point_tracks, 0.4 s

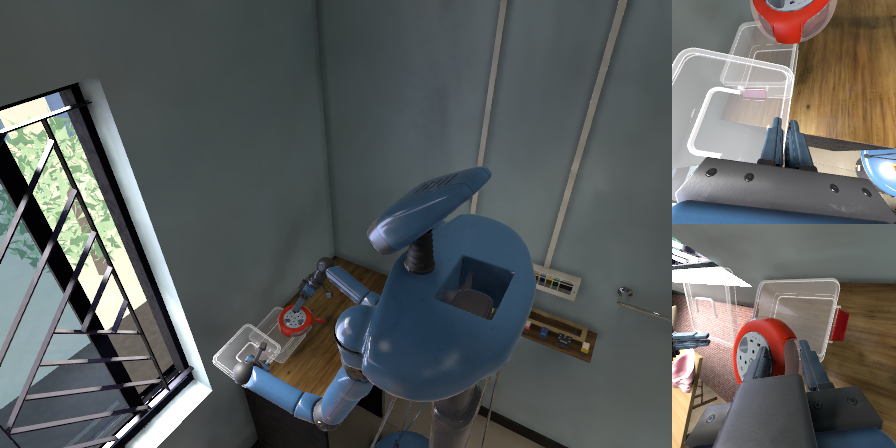R -165 351 1899, -55 80 26, 13 -22 97, 43. L -275 545 1715, 16 19 97, 83 51 -24, 10. Base. Camera 1571, -6 -81 -58
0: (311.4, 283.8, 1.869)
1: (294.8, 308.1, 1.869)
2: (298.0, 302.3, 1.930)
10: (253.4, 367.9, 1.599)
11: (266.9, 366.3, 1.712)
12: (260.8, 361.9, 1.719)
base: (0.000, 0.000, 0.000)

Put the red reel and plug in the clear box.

0: (289.4, 280.2, 1.885)
1: (274.4, 304.8, 1.888)
2: (276.6, 299.4, 1.940)
10: (251.7, 371.5, 1.588)
11: (264.0, 368.6, 1.703)
12: (259.9, 365.5, 1.707)
